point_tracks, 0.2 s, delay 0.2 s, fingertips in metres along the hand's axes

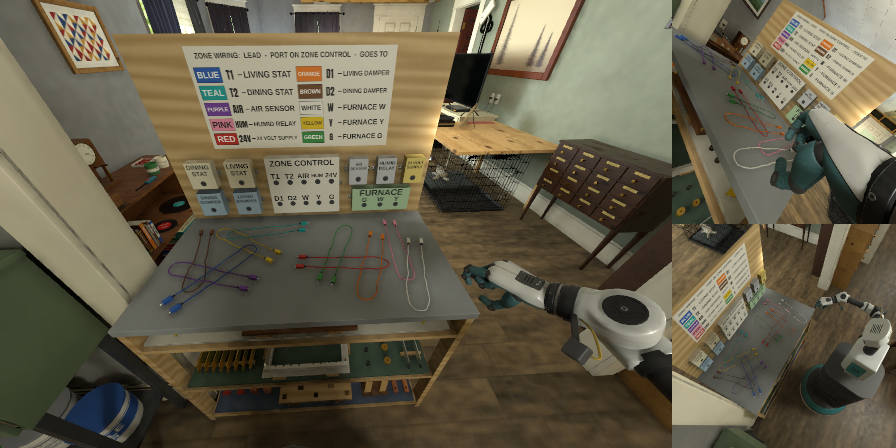R 320 156 535, -28 44 85, -58 -79 22, 17, tips 17 25 106, 17 69 107, 6 43 74, -10 40 66, -21 39 60. Base. Head 6 34. Camera 1457, -1 -80 -60
0: (521.1, 277.3, 0.433)
1: (476.7, 296.3, 0.531)
2: (465.7, 282.9, 0.539)
3 thumb: (0.017, 0.025, 0.106)
4 index: (0.017, 0.069, 0.107)
5 middle: (0.006, 0.043, 0.074)
6 ring: (-0.010, 0.040, 0.066)
7 little: (-0.021, 0.039, 0.060)
base: (0.000, 0.000, 0.000)
head: (0.100, 0.600)

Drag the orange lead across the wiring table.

0: (486.1, 275.2, 0.475)
1: (454.2, 296.9, 0.569)
2: (442.7, 285.2, 0.578)
3 thumb: (0.017, 0.024, 0.106)
5 middle: (0.006, 0.044, 0.074)
6 ring: (-0.010, 0.041, 0.066)
7 little: (-0.020, 0.039, 0.060)
